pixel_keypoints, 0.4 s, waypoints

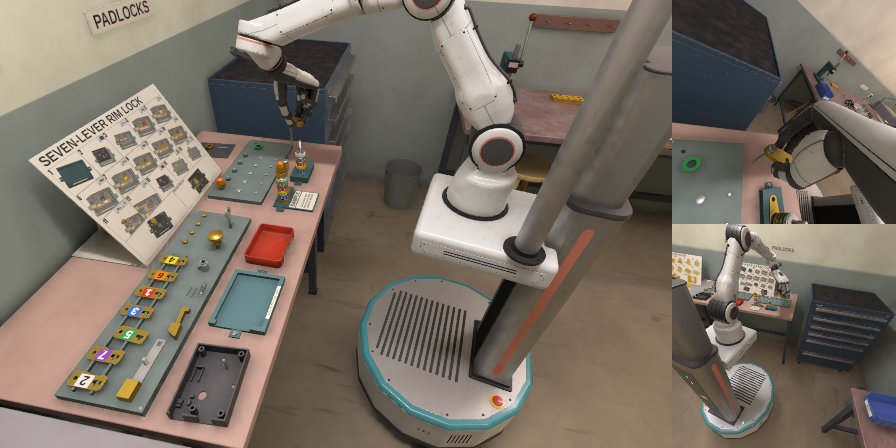R -127 -332 1116, -1 75 67, 64 -51 58, 21, tips 22 46 177, 34 88 178, 9 90 179, -14 61 79, -31 60 72. Base. Camera 1443, 3 -76 -65

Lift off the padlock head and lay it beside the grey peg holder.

R455285537456343538458338533t501516495i499493498m500491497r500500500l501500500
